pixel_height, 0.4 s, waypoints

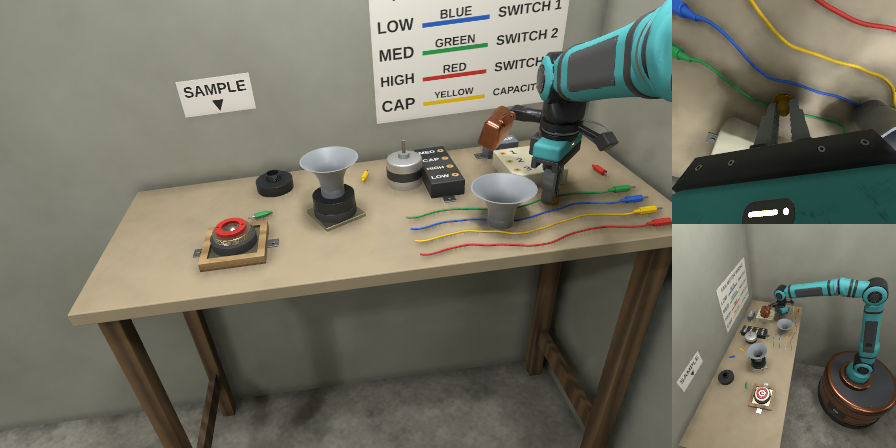R 360 496 798, 0 100 0, -67 0 -74, 16. Camera 514, -6 55 84, 99 11 0

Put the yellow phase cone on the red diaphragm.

R549182041500498500484
